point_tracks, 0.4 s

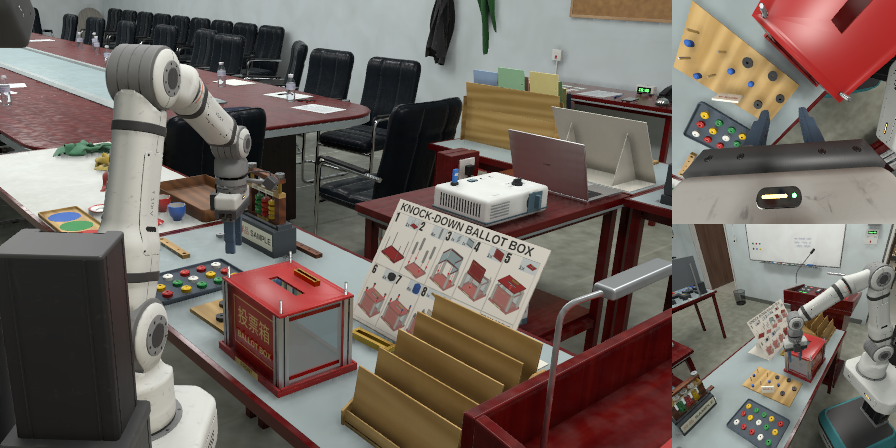R -221 43 1558, -2 95 32, -14 32 -94, 42. Base. Camera 755, 2 -95 -32
0: (231.1, 189.5, 1.519)
1: (236.5, 238.0, 1.587)
2: (228.9, 247.8, 1.529)
base: (0.000, 0.000, 0.000)

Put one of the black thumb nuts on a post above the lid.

0: (219.8, 219.0, 1.560)
1: (221.4, 265.1, 1.627)
2: (222.2, 275.7, 1.570)
